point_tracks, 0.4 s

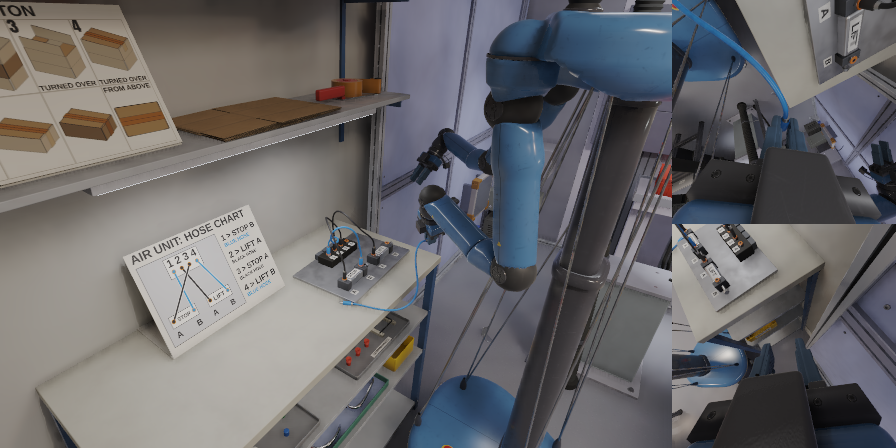R 349 -192 1741, -57 82 8, -48 -40 78, 32. L 314 47 1332, 17 55 82, -35 -74 57, 11. Base. Camera 810, 0 -89 -45
0: (431.5, 155.9, 1.732)
1: (419.2, 180.8, 1.721)
2: (411.6, 177.0, 1.762)
10: (430.3, 216.9, 1.234)
11: (427.1, 233.7, 1.341)
12: (431.6, 240.8, 1.323)
base: (0.000, 0.000, 0.000)

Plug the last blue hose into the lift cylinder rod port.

0: (431.5, 156.0, 1.733)
1: (419.2, 180.9, 1.722)
2: (411.6, 177.1, 1.763)
10: (432.9, 212.9, 1.297)
11: (427.7, 228.2, 1.406)
12: (427.2, 233.3, 1.396)
